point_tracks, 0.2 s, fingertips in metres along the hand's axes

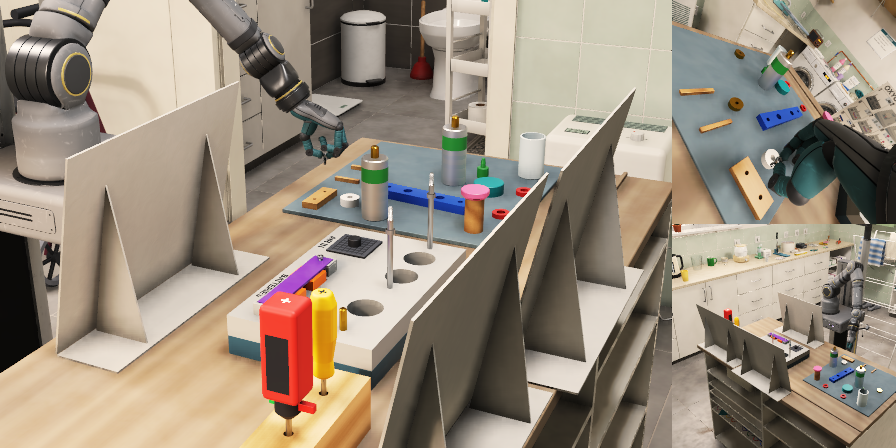R -19 -115 1816, 1 92 39, 98 6 -18, 0, tips 14 29 91, 16 46 92, 5 36 59. Base. Camera 689, -1 -92 -39
0: (323.4, 93.7, 1.769)
1: (319.0, 158.5, 1.818)
2: (330.0, 159.1, 1.815)
3 thumb: (0.014, 0.029, 0.091)
4 index: (0.016, 0.046, 0.092)
5 middle: (0.005, 0.036, 0.059)
base: (0.000, 0.000, 0.000)

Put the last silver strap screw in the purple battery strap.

0: (325.6, 62.2, 1.719)
1: (320.7, 129.9, 1.767)
2: (332.4, 130.2, 1.765)
3 thumb: (0.014, 0.031, 0.089)
4 index: (0.016, 0.045, 0.091)
5 middle: (0.005, 0.036, 0.060)
